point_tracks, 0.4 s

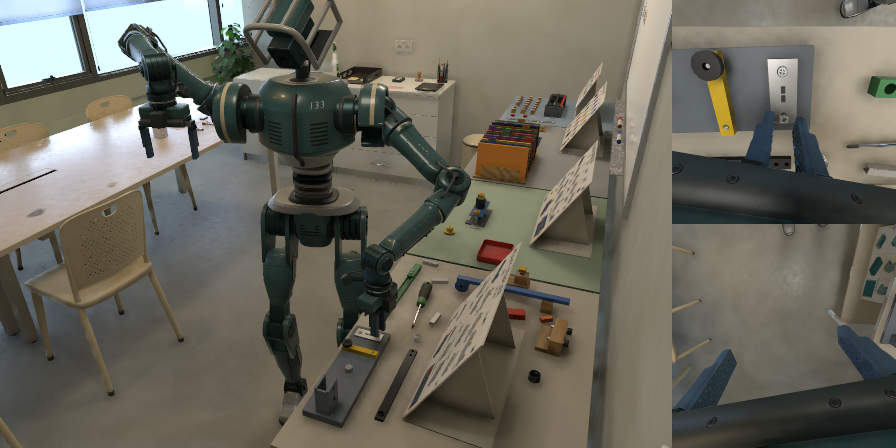R -407 -176 1320, 4 89 46, 98 5 -17, 110. L 108 269 1363, 4 88 47, 63 -39 67, 21. Base. Camera 925, -3 -89 -46
0: (162.4, 104.5, 1.264)
1: (147.2, 151.5, 1.331)
2: (195.9, 153.0, 1.309)
10: (376.9, 289.2, 1.308)
11: (381.6, 323.7, 1.377)
12: (372.5, 332.0, 1.350)
base: (0.000, 0.000, 0.000)

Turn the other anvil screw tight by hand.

0: (162.4, 104.5, 1.264)
1: (147.2, 151.6, 1.331)
2: (195.9, 153.0, 1.308)
10: (377.1, 293.4, 1.315)
11: (379.5, 329.9, 1.376)
12: (375.0, 333.9, 1.363)
